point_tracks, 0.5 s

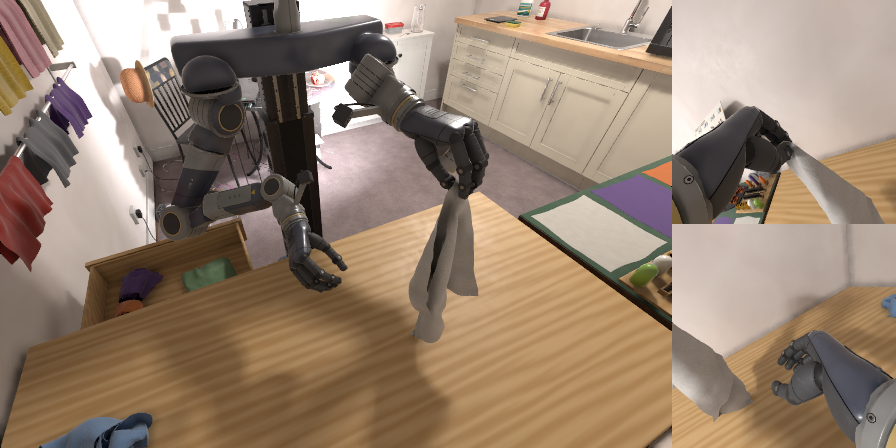R 3 101 649, 81 59 6, -35 57 -74, 26, tips 15 26 124, 21 67 125, 4 67 125, -13 68 122, -28 70 109. L 185 -52 470, 39 90 20, -50 3 86, 0, tips 15 -43 123, 21 -56 125, 4 -54 125, -13 -51 122, -28 -53 110. Base. Camera 1449, -3 -74 -67
0: (289.2, 238.1, 0.641)
1: (340.4, 264.4, 0.666)
2: (332.6, 279.6, 0.632)
3: (0.015, 0.026, 0.124)
4: (0.021, 0.067, 0.125)
5: (0.004, 0.067, 0.125)
6: (-0.013, 0.068, 0.122)
7: (-0.028, 0.070, 0.109)
10: (431.6, 111.1, 0.446)
11: (452.7, 189.4, 0.479)
12: (463.9, 187.7, 0.461)
13: (0.015, -0.043, 0.123)
14: (0.021, -0.056, 0.125)
15: (0.004, -0.054, 0.125)
16: (-0.013, -0.051, 0.122)
17: (-0.028, -0.053, 0.110)
base: (0.000, 0.000, 0.000)

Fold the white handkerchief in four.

0: (289.2, 238.1, 0.641)
1: (340.4, 264.4, 0.666)
2: (332.6, 279.7, 0.631)
10: (431.6, 111.1, 0.446)
11: (452.8, 189.3, 0.479)
12: (464.0, 187.7, 0.461)
13: (0.016, -0.048, 0.121)
14: (0.020, -0.050, 0.123)
15: (0.004, -0.054, 0.124)
